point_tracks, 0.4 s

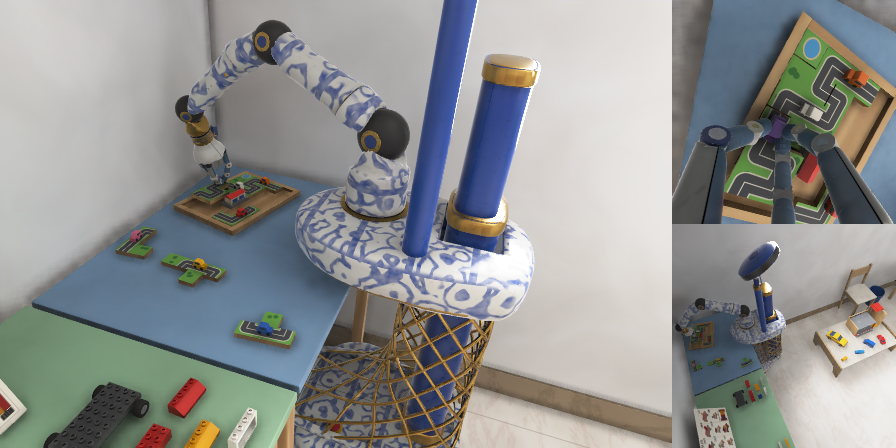R -352 -139 1424, 16 67 73, 85 28 -45, 7, tips 0 -24 145, 5 1 147, -5 1 147. Base. Camera 1436, 7 -86 -51
0: (206.3, 147.0, 1.337)
1: (217.1, 176.8, 1.430)
2: (223.5, 178.9, 1.418)
3: (0.000, -0.024, 0.145)
4: (0.005, 0.001, 0.147)
5: (-0.005, 0.001, 0.147)
base: (0.000, 0.000, 0.000)

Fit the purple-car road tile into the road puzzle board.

0: (206.7, 149.7, 1.341)
1: (215.5, 178.6, 1.438)
2: (225.7, 181.9, 1.419)
3: (0.000, -0.003, 0.135)
4: (-0.024, -0.014, 0.123)
5: (0.024, -0.014, 0.123)
